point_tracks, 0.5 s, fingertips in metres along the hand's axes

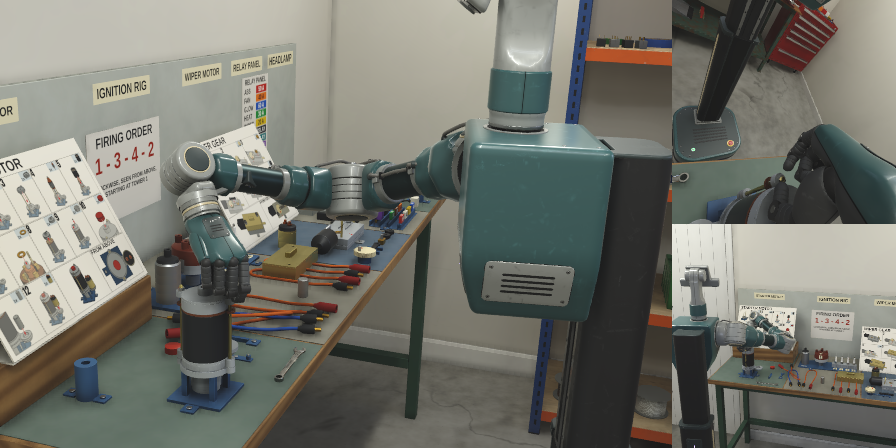R -171 122 1264, -3 96 29, 59 25 -77, 6, tips 18 32 106, 18 63 108, 6 43 74, -10 40 66, -21 39 60. Base. Camera 656, 4 -96 -28
0: (226.7, 227.7, 1.230)
1: (223.5, 297.2, 1.274)
2: (231.6, 302.6, 1.254)
3 thumb: (0.018, 0.032, 0.106)
4 index: (0.018, 0.063, 0.108)
5 middle: (0.006, 0.043, 0.074)
6 ring: (-0.010, 0.040, 0.066)
7 little: (-0.021, 0.039, 0.060)
base: (0.000, 0.000, 0.000)

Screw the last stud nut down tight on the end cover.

0: (226.7, 227.6, 1.230)
1: (224.2, 297.6, 1.273)
2: (230.8, 302.0, 1.256)
4 index: (0.019, 0.055, 0.108)
5 middle: (0.006, 0.044, 0.073)
